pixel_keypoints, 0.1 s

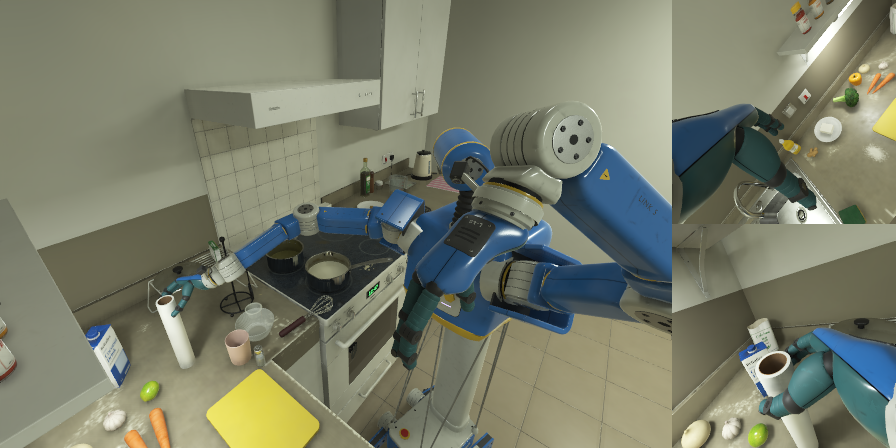R -520 258 955, -50 80 -33, -79 -27 56, 64, tips 15 6 125, 21 85 126, 4 85 125. L 118 117 357, 3 88 47, 81 -30 51, 96, tips 15 12 123, 21 -106 124, 4 -106 125. Base. Camera 910, -3 -88 -47

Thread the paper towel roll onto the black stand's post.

R358573500339629503328615497t500503500i500500500m500499500 L615515501629617501566687501 B500500500
